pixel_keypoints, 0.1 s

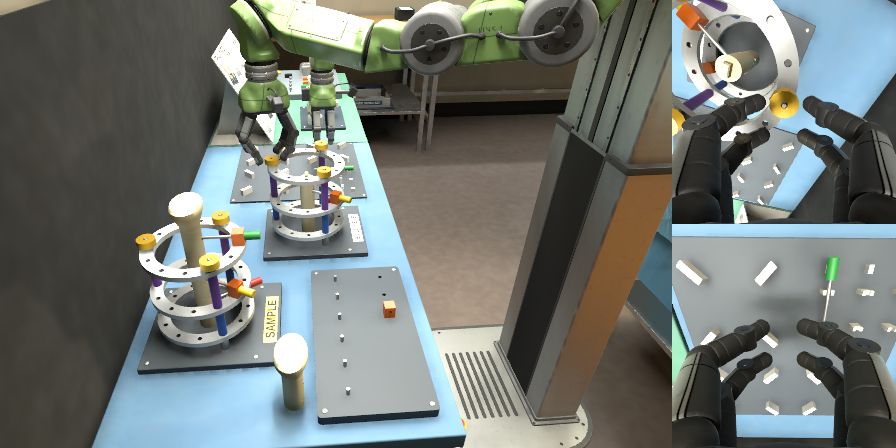R -35 -236 1265, 0 84 55, 11 54 -83, 24, tips 18 -20 147, 18 20 146, -18 21 146, -18 -20 146. L -136 -143 940, 0 84 54, -91 22 -34, 34, tips 18 25 147, 18 -25 147, -18 -22 146, -18 22 146. Base. Camera 564, 0 -84 -54

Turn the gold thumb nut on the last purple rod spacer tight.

R485304500485363503487375497t500500500i500500500m500500500r500500500 L423306495420400487436388503t500500500i500500500m500499500r500502501 B500500500
